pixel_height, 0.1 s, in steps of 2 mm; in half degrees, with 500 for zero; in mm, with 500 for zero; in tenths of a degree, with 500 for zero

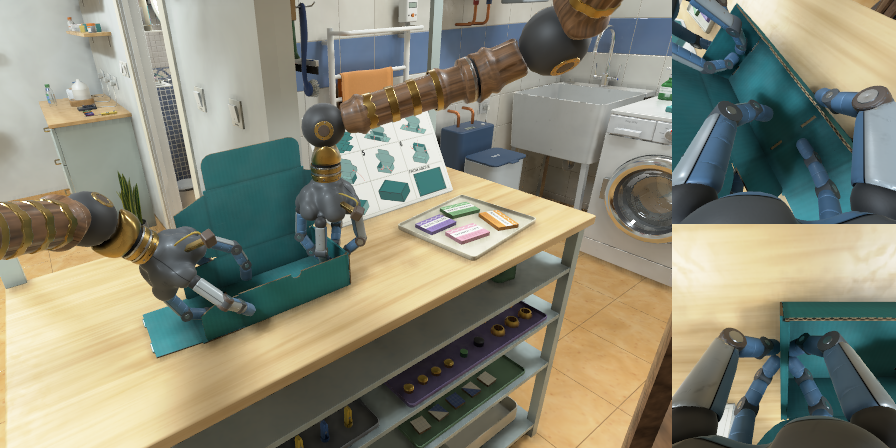R -31 478 806, 0 100 -1, -97 0 23, 16, tips 0 -19 172, 16 0 172, 0 16 171, -17 -1 172. L -216 470 686, 58 73 37, 54 0 -84, 145, tips 0 70 179, 35 0 179, 1 -94 181, -43 0 179. Base. Camera 1377, -2 44 90, 100 4 0

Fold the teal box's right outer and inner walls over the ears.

R330256450500500500484t500507498i490499496m500489495r513501494 L232290452501500498485t500494499i500500500m499507501r490499502 B500500500
